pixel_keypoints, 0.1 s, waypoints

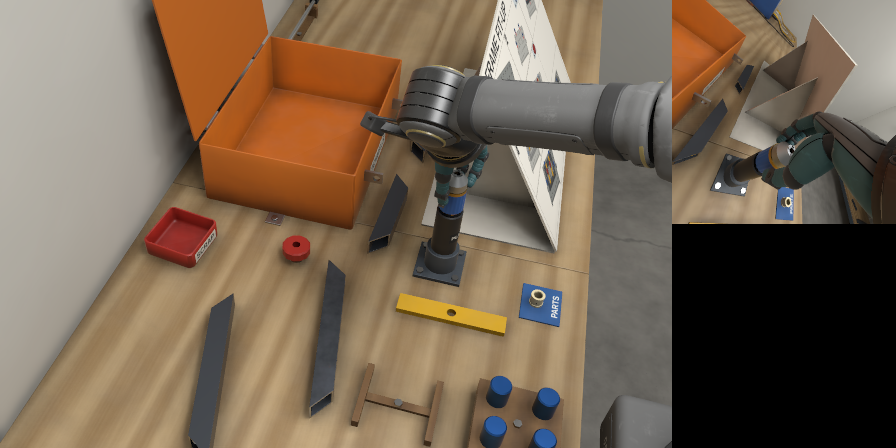R 146 -45 893, -3 70 71, 62 -55 56, 38, tips 13 14 105, 20 64 105, 5 65 106. Base. Camera 1608, 3 -70 -71

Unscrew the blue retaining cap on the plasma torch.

R631327499592449513641441486t500500500i500500500m500500500 B500500500
